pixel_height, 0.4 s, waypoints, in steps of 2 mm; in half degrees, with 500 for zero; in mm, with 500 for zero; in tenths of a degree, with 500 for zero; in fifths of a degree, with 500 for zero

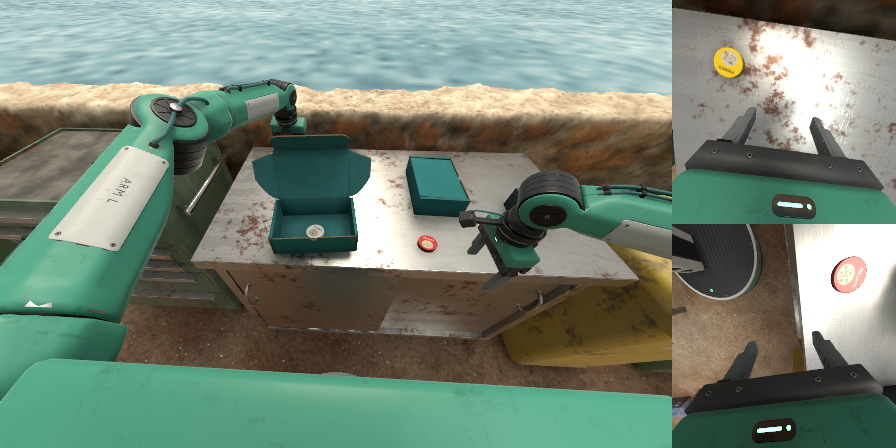R 328 447 258, 0 100 1, 3 -1 100, 81. L -153 443 753, 3 97 26, 99 0 -11, 80. Base. Head 3 49. Camera 1436, 0 75 66, 100 0 0

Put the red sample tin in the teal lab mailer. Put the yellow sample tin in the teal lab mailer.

R481266495 L294148497 B533512514
